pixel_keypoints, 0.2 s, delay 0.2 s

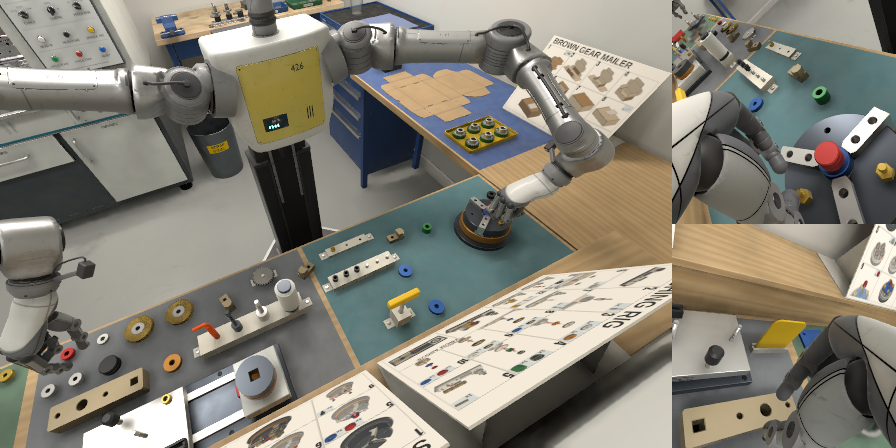R -495 245 575, 7 66 75, -28 73 -62, 10, tips 16 33 135, 17 71 136, 7 47 81, -11 43 71. L 449 -18 817, 6 65 75, 98 -17 6, 8, tips 17 -34 123, 18 -68 124, 7 -48 76, -11 -43 69. Camera 732, -6 -66 -75

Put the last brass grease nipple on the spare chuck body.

R185654500246678503231707497t500500500i500500500m500500500r500500500 L650439494643488493629490497t500502500i500498500m500501503r500499501
